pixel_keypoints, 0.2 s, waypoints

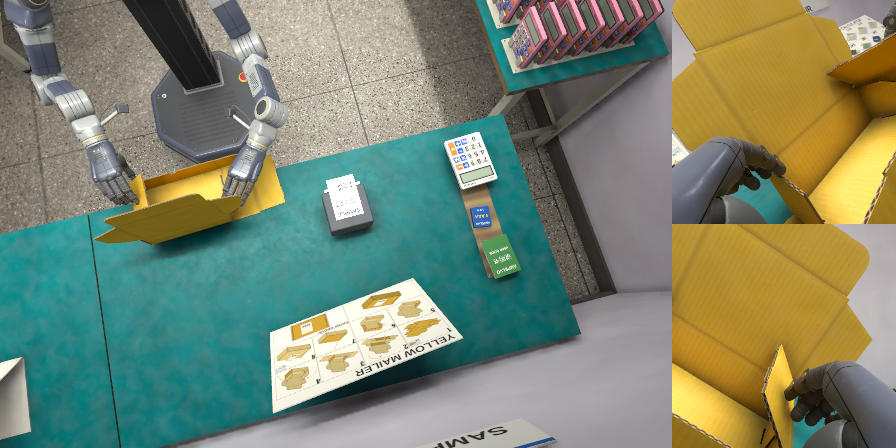R -542 -98 1108, 26 57 78, 29 73 -62, 63, tips 14 13 124, 19 99 125, 3 83 125, -12 86 122, -27 88 109. L -283 -97 1151, -33 63 71, 27 -65 71, 93, tips 15 6 125, 21 -99 126, 4 -105 124, -12 -100 122, -28 -100 105. Base. Camera 1937, 0 -19 -98

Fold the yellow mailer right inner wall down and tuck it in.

R273402501301431501306458510t501502500i502498501m500500500r500500500l500500500 L406407515407433512392467527t500501500i499502500m500537498r500499500l500501501 B500500500
